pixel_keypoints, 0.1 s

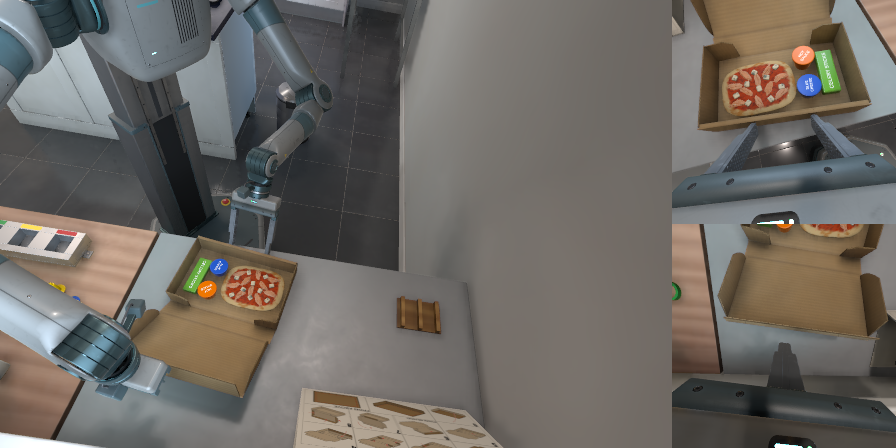R -367 321 693, -12 58 80, 96 26 -4, 0. L -257 64 1046, -23 89 40, -96 -26 4, 99. Base. Camera 1757, 12 -59 -80

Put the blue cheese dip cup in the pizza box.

R303724555315742548328747547 L419476500395523500433538500 B500500500
